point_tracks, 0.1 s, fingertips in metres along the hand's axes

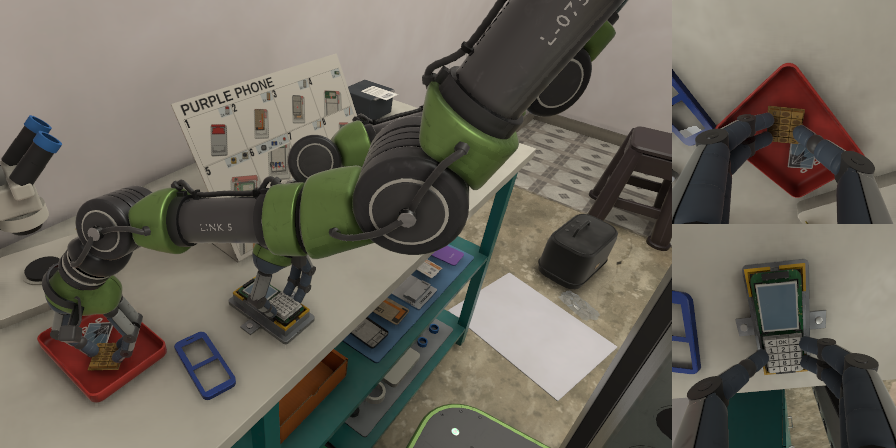R -85 122 777, -4 79 61, 63 -45 63, 32, tips 0 -25 145, 12 25 147, -12 24 147. L -331 177 699, -5 80 60, -99 2 -10, 21, tips 0 19 144, 12 -19 146, -12 -19 146. Base. Camera 612, 5 -80 -60
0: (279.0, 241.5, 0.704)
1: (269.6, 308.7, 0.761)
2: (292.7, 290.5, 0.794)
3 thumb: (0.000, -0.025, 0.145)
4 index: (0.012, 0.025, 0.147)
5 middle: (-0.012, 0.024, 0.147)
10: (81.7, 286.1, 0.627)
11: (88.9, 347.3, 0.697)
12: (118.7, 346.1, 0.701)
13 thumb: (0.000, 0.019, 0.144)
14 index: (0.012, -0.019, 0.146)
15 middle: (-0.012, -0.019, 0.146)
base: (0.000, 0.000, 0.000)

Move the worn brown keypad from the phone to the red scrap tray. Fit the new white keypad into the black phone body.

0: (278.9, 242.8, 0.706)
1: (272.7, 307.0, 0.767)
2: (289.2, 294.0, 0.791)
3 thumb: (0.000, -0.012, 0.141)
4 index: (0.012, 0.014, 0.144)
5 middle: (-0.012, 0.012, 0.143)
10: (83.9, 291.9, 0.633)
11: (96.1, 351.8, 0.703)
12: (115.1, 351.0, 0.706)
13 thumb: (0.000, 0.006, 0.139)
14 index: (0.012, -0.008, 0.142)
15 middle: (-0.012, -0.010, 0.143)
